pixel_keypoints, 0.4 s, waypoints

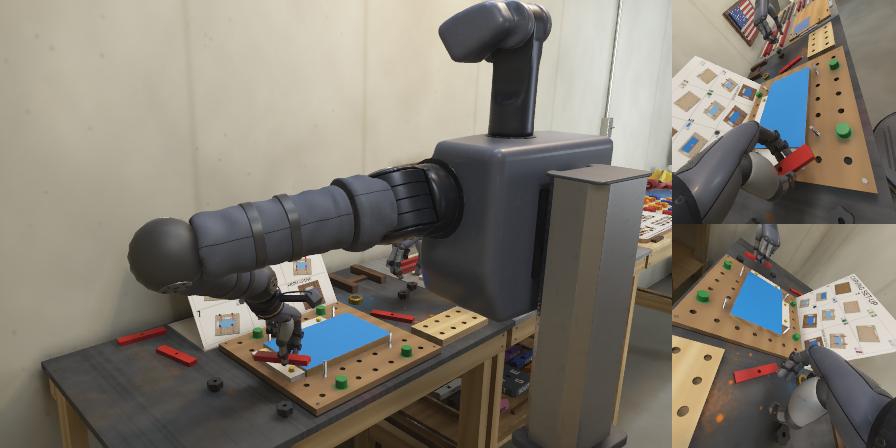R 195 130 1534, 0 96 27, -94 9 -34, 38, tips 15 20 124, 24 73 125, 6 73 125, -10 40 66, -21 39 59. L -97 266 1158, 0 96 26, -29 25 -92, 19, tips 15 -30 124, 23 -64 125, 6 -64 125, -10 -43 56, -22 -41 51. Base. Camera 628, 0 -96 -26

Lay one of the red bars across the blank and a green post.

R572506500579568499562572501t500500500i500500500m500500500r500500500l500500500 L475609509472694516479687501t501486496i499507498m499507497r500500500l501501501 B500500500
